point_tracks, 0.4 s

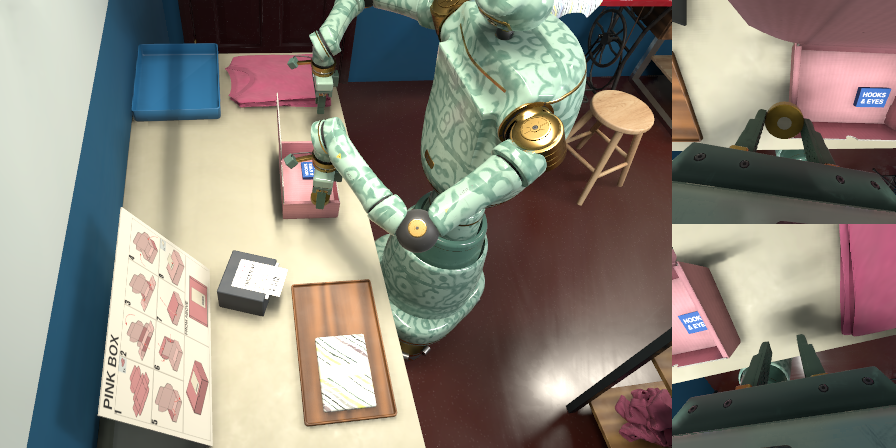R -48 -354 1547, -9 61 79, -12 -79 59, 36. L -38 -72 1334, -11 60 79, 8 -79 61, 49. Base. Camera 1123, 10 -60 -79
0: (321.8, 70.0, 1.452)
1: (319.9, 110.1, 1.531)
2: (317.9, 97.7, 1.564)
10: (324.6, 162.6, 1.238)
11: (321.5, 184.9, 1.355)
12: (318.9, 205.3, 1.313)
base: (0.000, 0.000, 0.000)

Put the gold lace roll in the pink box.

0: (321.9, 70.0, 1.453)
1: (320.0, 110.1, 1.531)
2: (318.0, 97.7, 1.564)
10: (316.7, 148.2, 1.309)
11: (314.1, 170.7, 1.424)
12: (311.5, 188.9, 1.384)
